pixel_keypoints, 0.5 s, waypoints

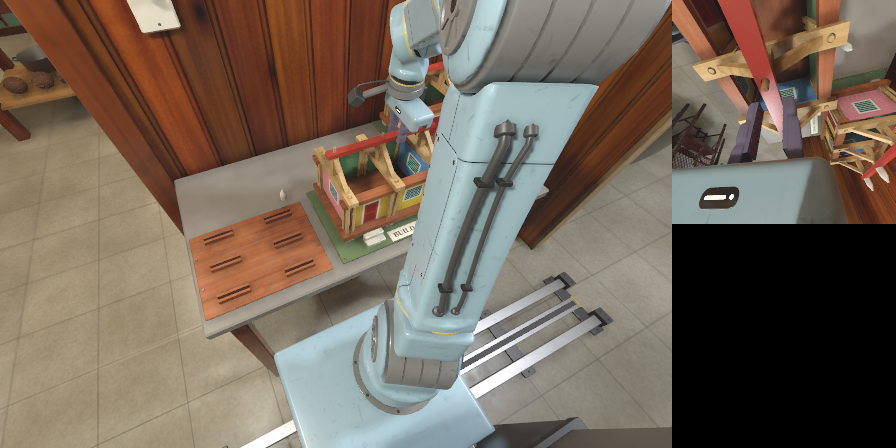R 123 -202 628, -3 52 85, -41 -78 47, 24. Base. Camera 610, 0 -58 -81

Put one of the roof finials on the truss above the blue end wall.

R568242491559337492553321490 B500500500
